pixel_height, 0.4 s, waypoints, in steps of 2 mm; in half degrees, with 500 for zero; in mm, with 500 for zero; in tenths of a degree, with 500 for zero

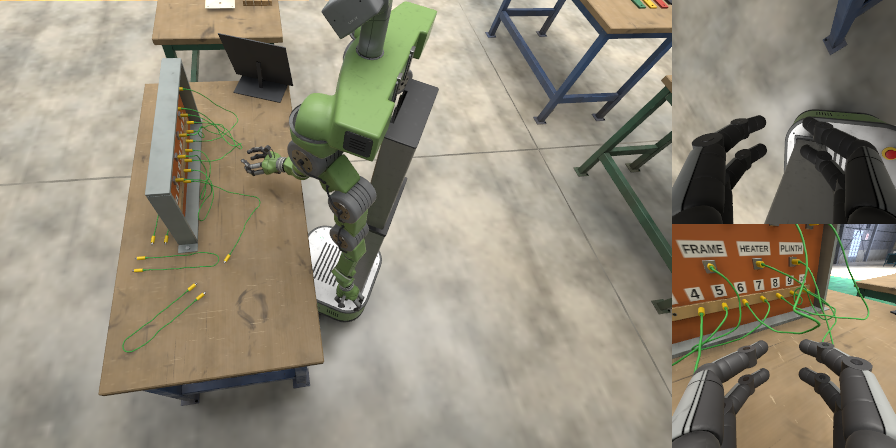R -262 1185 958, -89 31 35, 36 0 93, 34, tips 18 -25 146, 18 25 147, -18 25 147, -18 -26 147. L 189 1541 477, 21 96 -21, -90 27 35, 40, tips 18 28 147, 18 -28 147, -18 -28 147, -18 28 147. Base. Camera 2112, 7 87 49, 100 -8 0

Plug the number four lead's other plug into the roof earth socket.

R237172484522459517500t500500500i500500500m500501500r500501500 L349303285500500500501t500500500i500500500m500500500r500500500 B500500500
